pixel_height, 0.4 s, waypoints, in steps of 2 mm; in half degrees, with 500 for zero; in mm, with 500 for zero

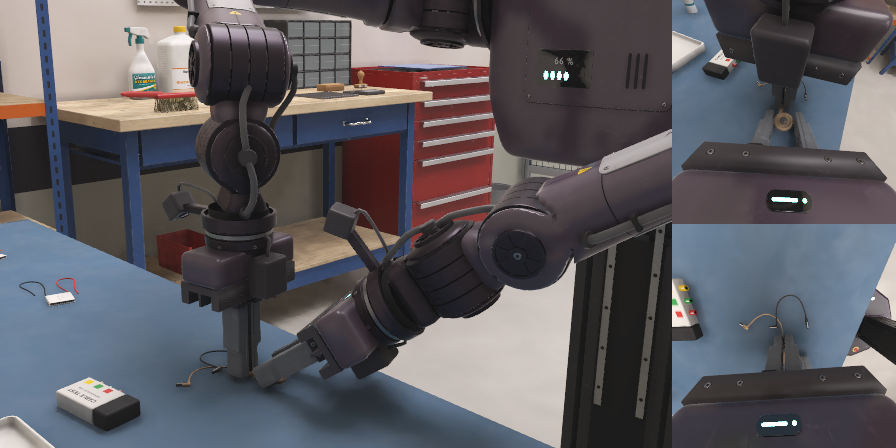R -90 320 685, 0 100 0, 56 0 83, 3. L -55 317 672, -75 57 32, 39 0 92, 29. Camera 1183, 0 25 97, 100 0 0

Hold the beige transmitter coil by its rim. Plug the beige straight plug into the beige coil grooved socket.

R241360432500500500510 L277364433500500500515
